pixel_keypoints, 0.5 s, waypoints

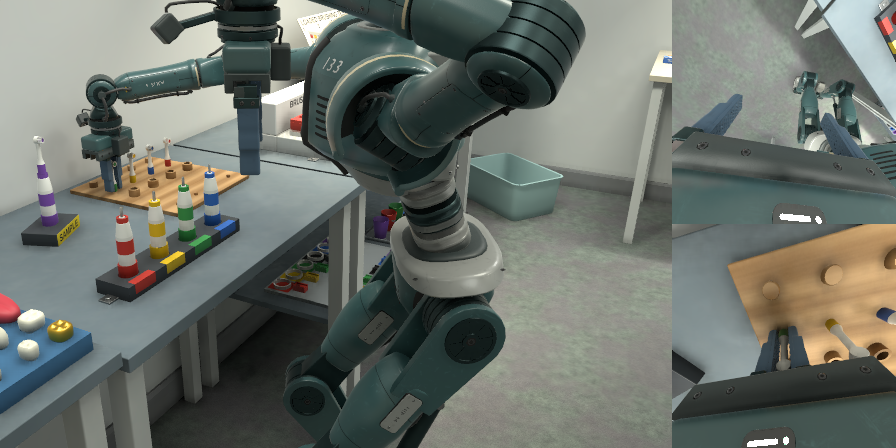R -492 -87 1562, -1 91 40, 43 -36 83, 14. L -95 -88 800, -1 92 40, -8 -40 91, 110. Base. Camera 1381, 1 -92 -40

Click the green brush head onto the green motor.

R270345493274426497280422489 B500500500
